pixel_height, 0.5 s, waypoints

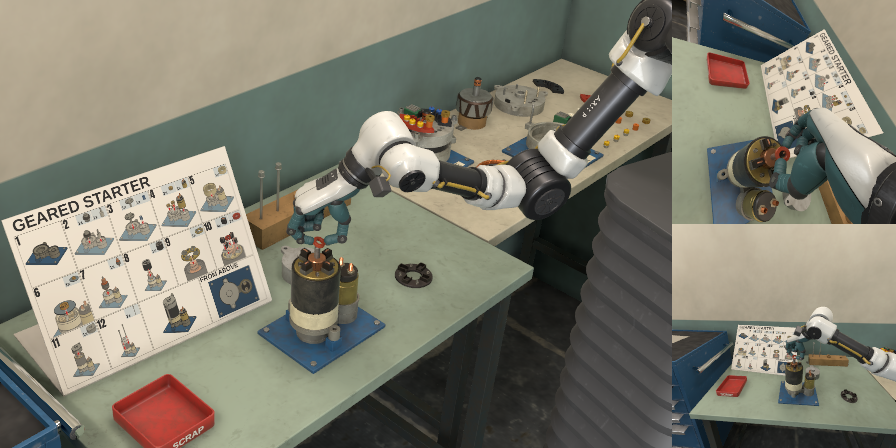R 12 907 1293, -1 100 0, -100 -1 -7, 9, tips 18 27 107, 18 57 108, 6 43 68, -10 42 60, -22 40 55. Base. Camera 1107, 3 56 83, 100 -5 0

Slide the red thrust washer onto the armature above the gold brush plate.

R315247194500501499498t500501499i500498499m500500501r500500500l500500500 B500500500
